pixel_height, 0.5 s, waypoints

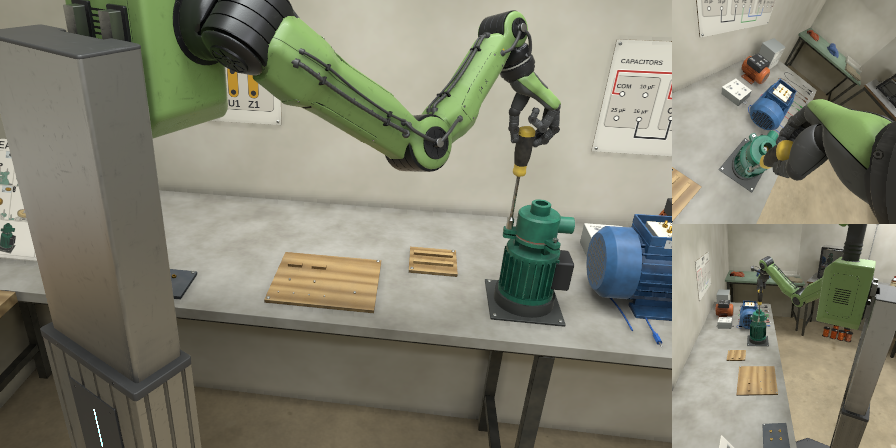R 387 381 1129, -12 99 4, 99 12 -4, 24, tips 13 26 124, 23 64 125, 6 67 124, -10 42 56. Base. Camera 767, 1 46 89, 100 -2 0

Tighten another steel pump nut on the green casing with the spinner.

R524137385509515499485t505521494i500492497m500490498r500501500 B500500500
